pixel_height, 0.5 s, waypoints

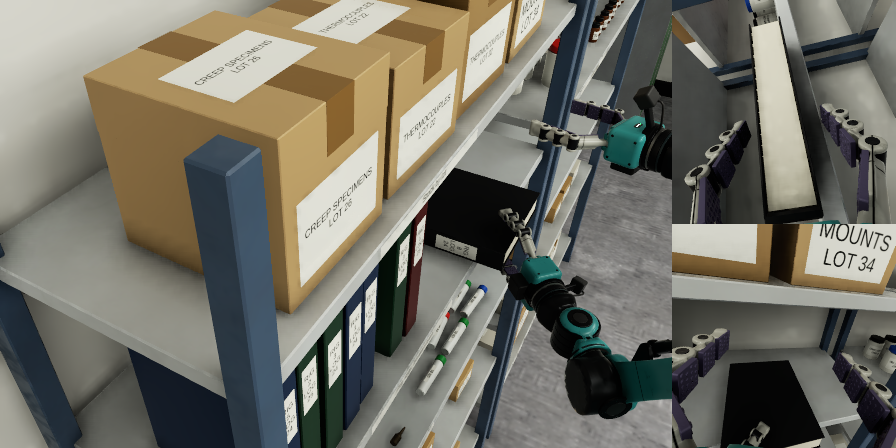R 348 524 935, -69 7 72, 72 9 69, 116. L 311 787 948, -26 0 97, 0 100 0, 85. Camera 807, 0 62 78, 100 1 0

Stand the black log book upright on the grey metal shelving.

R558085336500500500500 L502234021500500500460
